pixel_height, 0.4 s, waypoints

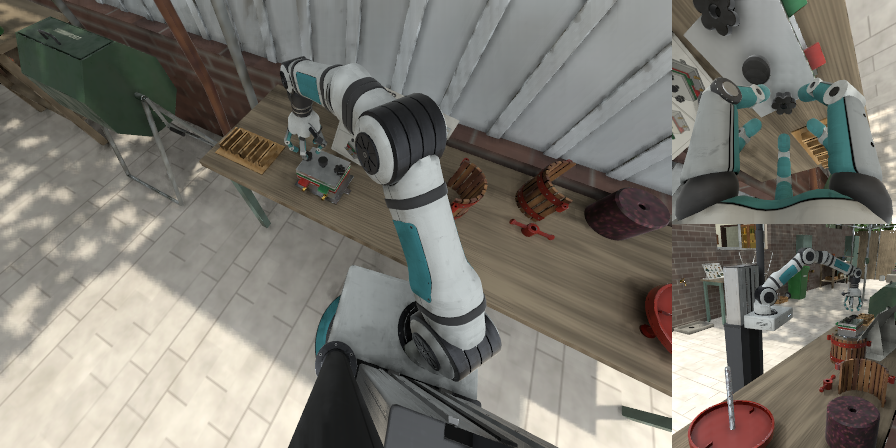R -101 599 592, -2 100 4, -92 -3 40, 63, tips 0 -40 147, 37 -12 147, 23 32 147, -23 32 147, -37 -12 147. Base. Camera 778, 0 90 43, 100 0 0

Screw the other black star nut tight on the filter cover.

R316154210518500509520t500491500i510496500m506508500r494508500l490496500 B500500500
